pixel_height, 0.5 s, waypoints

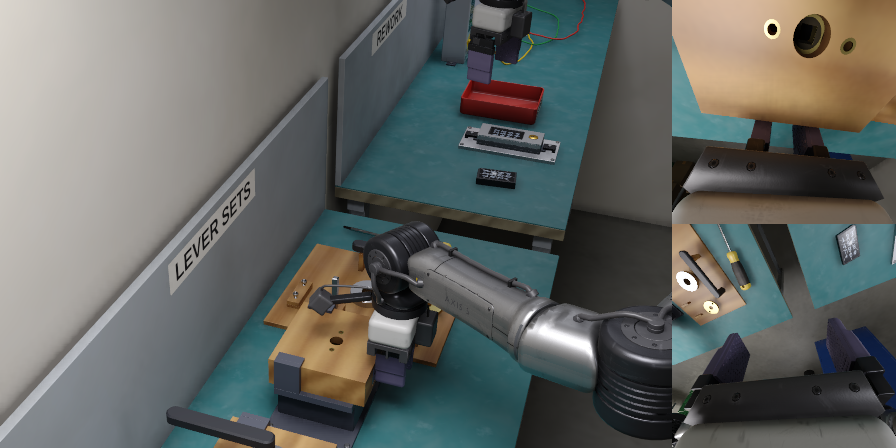R 270 548 1375, 0 100 0, 55 0 84, 94. L 98 782 903, 0 100 0, 32 0 95, 26. Camera 861, 1 53 85, 100 -3 0

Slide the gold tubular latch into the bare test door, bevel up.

R492063313 L414357086500495500540
